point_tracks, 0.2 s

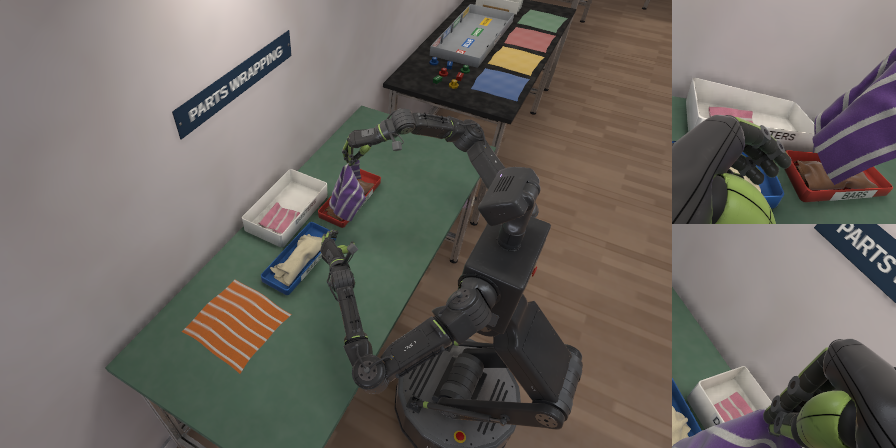R 50 -209 1614, -32 64 69, -95 -23 -23, 0, tips 13 43 125, 22 47 124, 4 52 128, -13 47 121, -28 49 109. L 25 52 1649, 44 -30 84, 83 49 -26, 53, tips 15 -13 124, 21 -81 125, 4 -80 125, -13 -80 122, -28 -83 110. Base. Camera 1407, -1 -69 -73
0: (363.0, 133.0, 1.531)
1: (352.7, 161.3, 1.616)
2: (347.1, 159.8, 1.612)
3: (0.013, 0.043, 0.125)
4: (0.022, 0.047, 0.124)
5: (0.004, 0.052, 0.128)
6: (-0.013, 0.047, 0.121)
7: (-0.028, 0.049, 0.109)
10: (326.2, 250.5, 1.548)
11: (351.2, 243.5, 1.639)
12: (333.5, 233.0, 1.659)
13: (0.015, -0.013, 0.124)
14: (0.021, -0.081, 0.125)
15: (0.004, -0.080, 0.125)
16: (-0.013, -0.080, 0.122)
17: (-0.028, -0.083, 0.110)
base: (0.000, 0.000, 0.000)

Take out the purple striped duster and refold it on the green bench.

0: (365.6, 133.9, 1.513)
1: (355.7, 163.2, 1.598)
2: (350.0, 162.0, 1.592)
3: (0.017, 0.065, 0.118)
4: (0.020, 0.038, 0.121)
5: (0.005, 0.042, 0.123)
10: (329.1, 252.5, 1.553)
11: (354.6, 243.5, 1.640)
12: (336.8, 233.2, 1.660)
15: (0.004, -0.081, 0.125)
17: (-0.028, -0.082, 0.109)
